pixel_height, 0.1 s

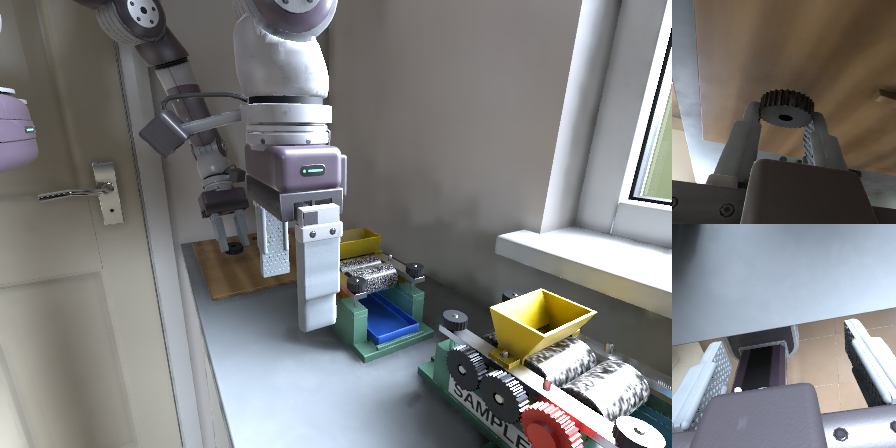R -39 137 273, 0 100 1, 47 1 -89, 94. L -226 255 702, 27 90 -34, 80 -2 60, 36. Base. Camera 304, 0 28 96, 100 0 0

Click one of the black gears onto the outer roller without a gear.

R292283167500500500500 L235246050513511505490 B500500500
